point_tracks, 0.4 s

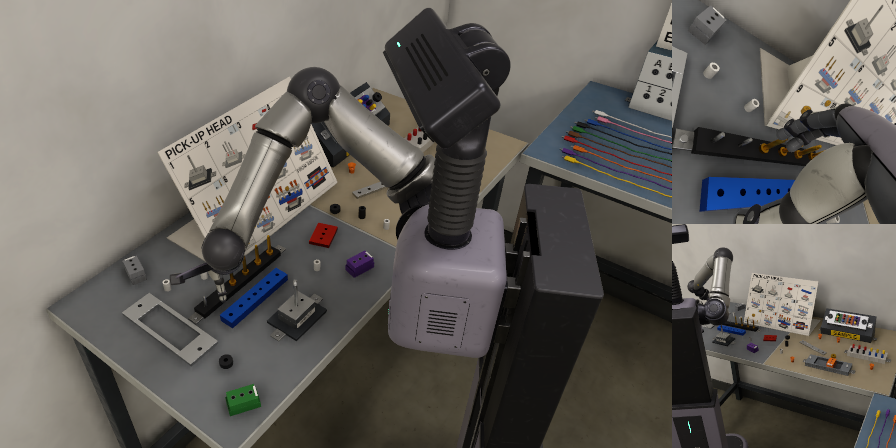R -224 111 1189, -2 75 67, -26 -65 72, 66, tips 13 0 104, 20 79 106, 5 78 106, -8 34 55. Base. Camera 1833, 0 -76 -65
0: (212.1, 235.0, 1.109)
1: (222.0, 296.7, 1.158)
2: (216.5, 264.8, 1.220)
3: (0.013, 0.000, 0.104)
4: (0.020, 0.079, 0.106)
5: (0.005, 0.078, 0.106)
6: (-0.008, 0.034, 0.055)
base: (0.000, 0.000, 0.000)

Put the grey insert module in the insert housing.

0: (212.5, 234.7, 1.109)
1: (222.3, 296.5, 1.158)
2: (216.8, 264.6, 1.220)
6: (-0.009, 0.034, 0.054)
base: (0.022, 0.029, 0.115)
